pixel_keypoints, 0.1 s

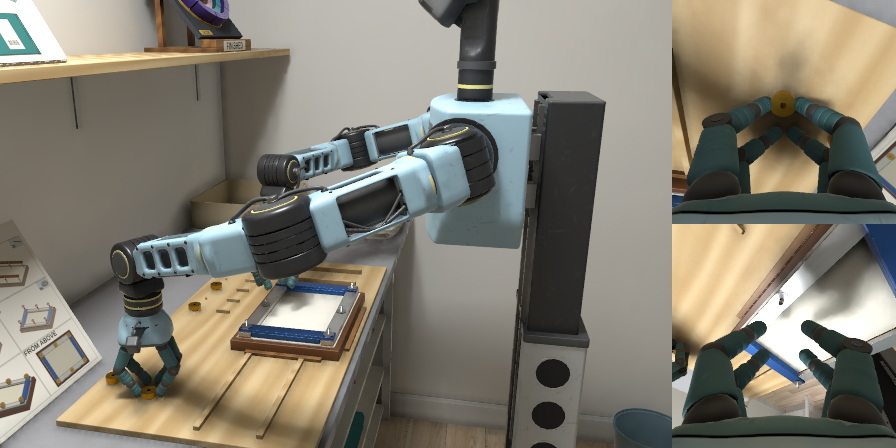R -122 114 1274, -4 99 10, 84 -2 54, 35, tips 18 -25 131, 19 25 131, -19 25 131, -19 -25 131. L -308 265 1051, 0 96 29, -100 1 -5, 20, tips 18 17 130, 19 -19 131, -19 -9 128, -19 11 128. Base. Camera 1403, 0 -96 -29

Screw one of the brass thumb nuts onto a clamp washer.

R421483547405567549428569534t500500500i500500500m500500500r500501500 L309636499307734499322733499t500490497i500516494m500508497r500492497 B500500500
